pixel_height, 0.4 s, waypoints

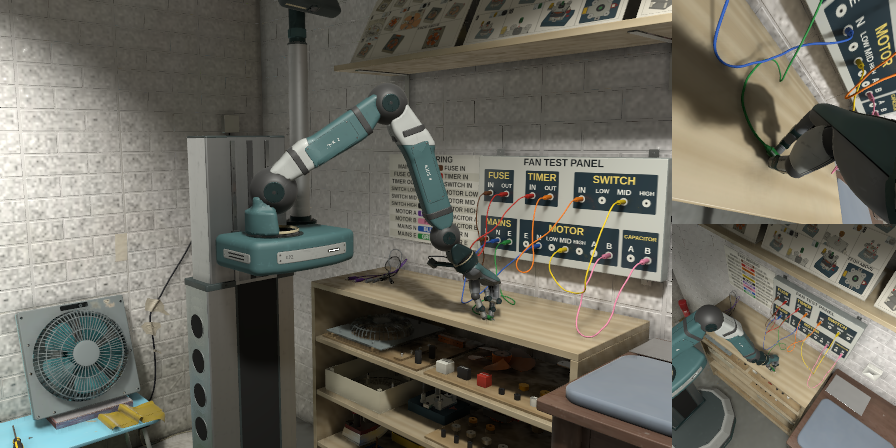R 388 441 1505, 10 97 -22, 91 0 42, 2, tips 16 32 125, 16 54 125, 7 44 63. Base. Camera 457, 0 14 99, 100 1 0

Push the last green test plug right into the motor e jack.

R491313014480475488498t501512497i501491497m500500500
